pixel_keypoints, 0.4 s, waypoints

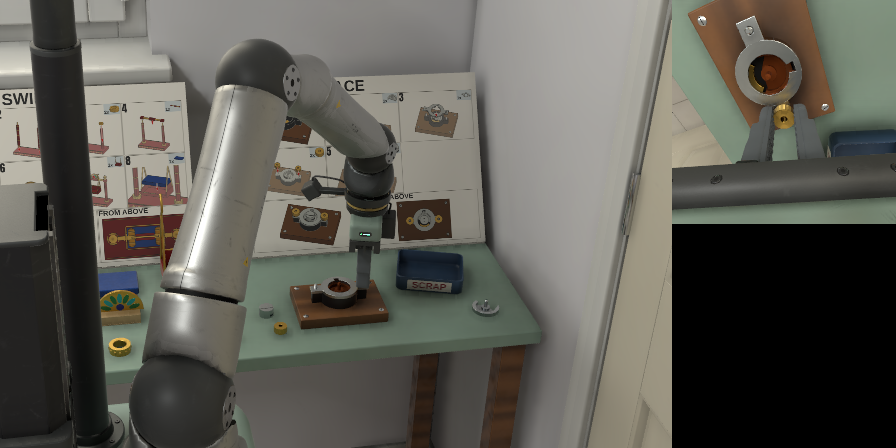R 43 81 1765, -4 87 49, 6 -49 87, 18. Camera 995, 4 -87 -49

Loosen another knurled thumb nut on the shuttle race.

R530476500531578506521572494
